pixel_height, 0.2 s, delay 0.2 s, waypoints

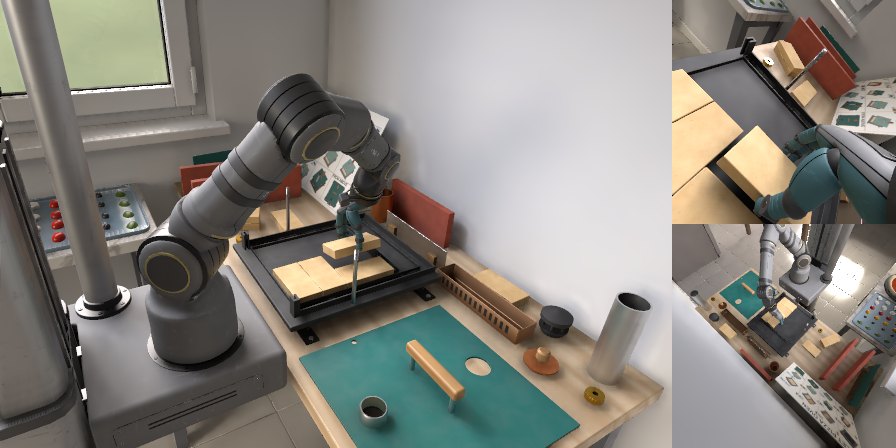R 51 510 858, 11 97 -20, -47 23 85, 51, tips 13 7 104, 18 70 105, 3 70 105. Base. Camera 601, 2 48 88, 100 -4 0

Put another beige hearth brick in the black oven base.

R349241090500500500485t501524496i500484498m500490498 B500500500
